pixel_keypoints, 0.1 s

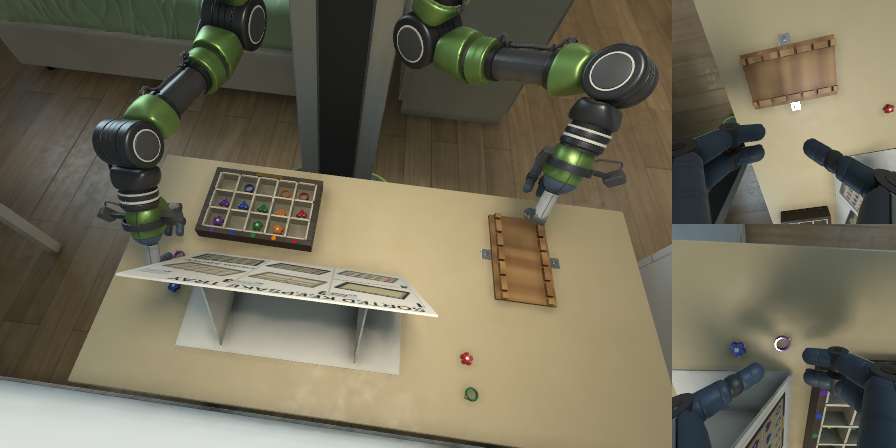R -323 43 736, -2 47 88, 0 -88 47, 36, tips 0 -28 129, 12 26 131, -12 26 131. L 350 -36 670, -3 48 88, -41 80 -45, 36, tips 0 27 129, 12 -26 131, -12 -26 131. Base. Camera 730, 3 -48 -88

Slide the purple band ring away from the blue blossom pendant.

R319501543339562536345524535t500500500i500500500m500500500 L730407500688488499694449502t500499500i500500500m500500500 B500500500
